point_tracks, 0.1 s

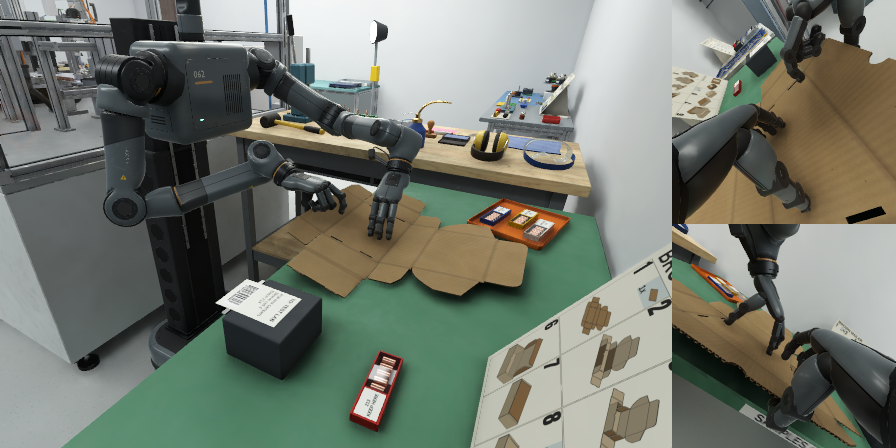R -21 -20 936, 37 90 25, 82 -19 -55, 39, tips 17 9 115, 27 84 117, 6 44 75, -13 40 67. L 121 -2 970, -2 90 44, 39 -40 83, 96, tips 17 13 122, 29 -106 123, 6 -107 125, -18 -107 121. Base. Camera 1275, 3 -90 -44
0: (308.3, 171.1, 0.907)
1: (317.4, 217.3, 0.953)
2: (336.1, 212.7, 0.920)
3: (0.017, 0.009, 0.115)
4: (0.027, 0.084, 0.117)
5: (0.006, 0.044, 0.075)
6: (-0.013, 0.040, 0.067)
10: (384.8, 178.9, 0.917)
11: (387.0, 213.9, 1.018)
12: (374.6, 231.5, 0.921)
13: (0.017, 0.013, 0.122)
14: (0.029, -0.106, 0.123)
15: (0.006, -0.107, 0.125)
16: (-0.018, -0.107, 0.121)
base: (0.000, 0.000, 0.000)

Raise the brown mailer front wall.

0: (315.6, 168.4, 0.891)
1: (323.3, 215.3, 0.936)
2: (339.0, 212.8, 0.908)
3: (0.017, 0.018, 0.115)
4: (0.027, 0.075, 0.116)
5: (0.006, 0.044, 0.073)
6: (-0.013, 0.040, 0.065)
10: (383.9, 188.0, 0.926)
11: (385.8, 221.5, 1.028)
12: (373.3, 239.8, 0.932)
